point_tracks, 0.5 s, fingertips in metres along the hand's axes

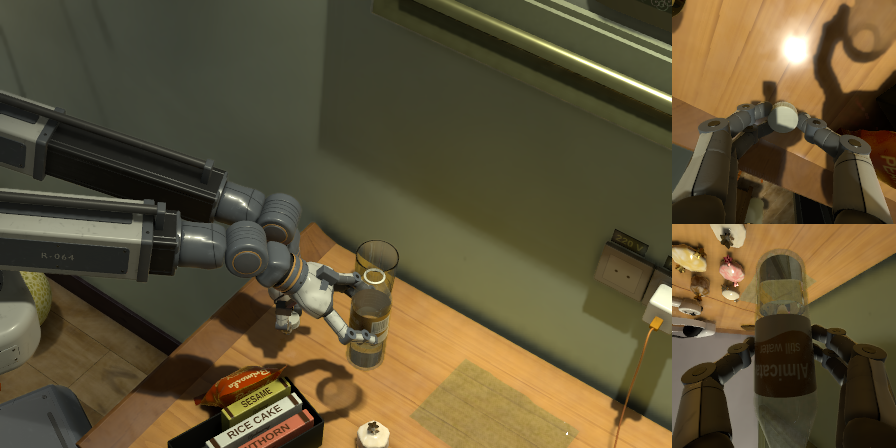R 52 152 1703, 76 47 45, 2 -71 71, 52, tips 0 -36 145, 12 35 146, -12 33 146. L -83 166 1910, 4 71 70, -15 70 -70, 22, tips 0 20 145, 12 -20 146, -12 -18 146. Camera 1537, 6 -70 -71
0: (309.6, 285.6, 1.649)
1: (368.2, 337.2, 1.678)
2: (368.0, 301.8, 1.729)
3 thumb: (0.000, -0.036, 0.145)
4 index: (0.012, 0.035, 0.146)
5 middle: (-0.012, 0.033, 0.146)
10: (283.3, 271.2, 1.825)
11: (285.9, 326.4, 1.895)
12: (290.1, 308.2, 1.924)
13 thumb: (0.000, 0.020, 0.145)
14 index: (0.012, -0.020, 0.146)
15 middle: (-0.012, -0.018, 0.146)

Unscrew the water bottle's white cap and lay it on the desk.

0: (309.4, 285.4, 1.648)
1: (368.1, 333.4, 1.682)
2: (367.9, 305.1, 1.723)
3 thumb: (0.000, -0.023, 0.142)
4 index: (0.012, 0.023, 0.145)
5 middle: (-0.012, 0.023, 0.145)
10: (282.4, 284.4, 1.850)
11: (285.8, 335.3, 1.924)
12: (288.6, 323.5, 1.944)
13 thumb: (0.000, 0.003, 0.138)
14 index: (0.012, -0.004, 0.140)
15 middle: (-0.012, -0.006, 0.142)
